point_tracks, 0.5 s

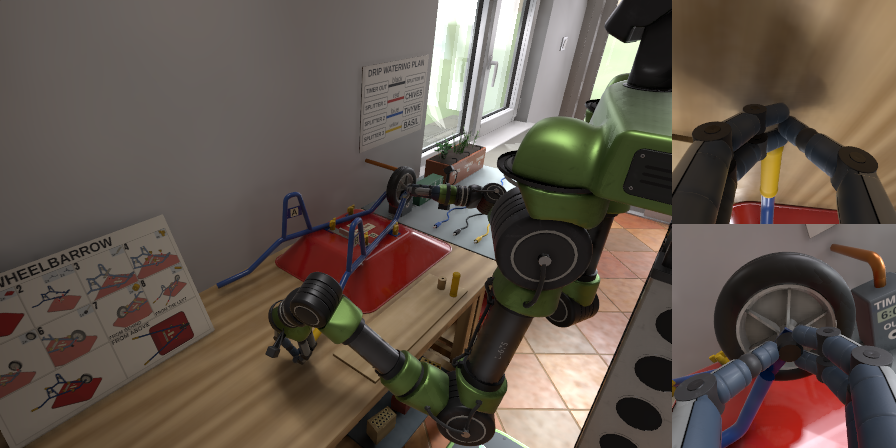R 237 -106 1345, -72 -16 67, 68 -1 73, 10, tips 0 -12 143, 12 15 147, -12 15 147. L -86 280 940, 5 74 67, -88 -28 38, 0, tips 0 4 144, 12 -4 146, -12 -3 146. Base. Camera 730, 1 -88 -48
0: (445.7, 193.3, 1.264)
1: (408.5, 188.8, 1.334)
2: (413.9, 189.2, 1.356)
3: (0.000, -0.012, 0.143)
4: (0.012, 0.015, 0.147)
5: (-0.012, 0.015, 0.147)
10: (289.0, 318.9, 0.860)
11: (291.8, 350.1, 0.944)
12: (299.6, 353.7, 0.936)
13: (0.000, 0.004, 0.144)
14: (0.012, -0.004, 0.146)
15: (-0.012, -0.003, 0.146)
base: (0.000, 0.000, 0.000)

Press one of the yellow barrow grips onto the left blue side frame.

0: (445.9, 193.9, 1.264)
1: (409.3, 190.0, 1.337)
2: (412.9, 190.3, 1.352)
3: (0.000, 0.015, 0.127)
4: (0.012, -0.010, 0.134)
5: (-0.012, -0.011, 0.134)
10: (289.4, 319.0, 0.861)
11: (292.5, 349.7, 0.946)
12: (300.3, 353.3, 0.938)
14: (0.012, -0.005, 0.146)
